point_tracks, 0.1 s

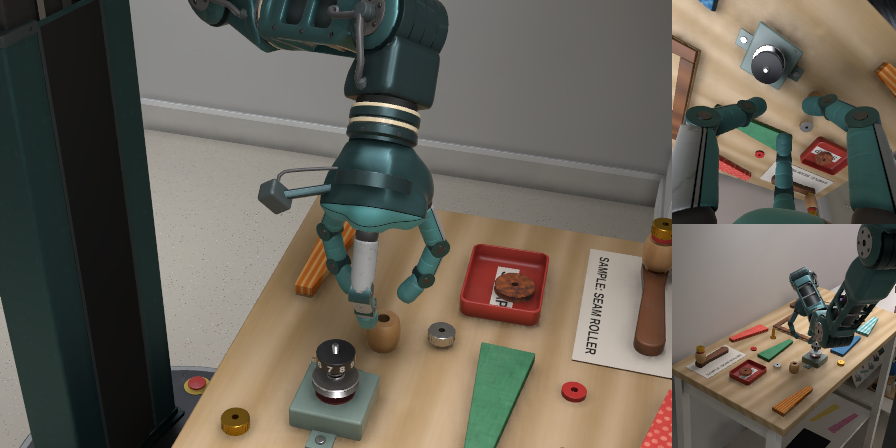R 36 63 963, 0 83 56, 25 -54 81, 43, tips 0 -29 152, 26 15 152, -26 15 152. Base. Camera 707, 0 -83 -56
0: (377.4, 179.9, 0.896)
1: (366.4, 313.1, 0.937)
2: (381.4, 272.3, 0.988)
3: (0.000, -0.029, 0.152)
4: (0.026, 0.015, 0.152)
5: (-0.026, 0.015, 0.152)
base: (0.000, 0.000, 0.000)

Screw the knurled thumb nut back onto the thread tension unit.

0: (422.0, 158.6, 0.930)
1: (410.2, 288.1, 0.972)
2: (421.4, 249.7, 1.023)
3: (0.000, -0.030, 0.152)
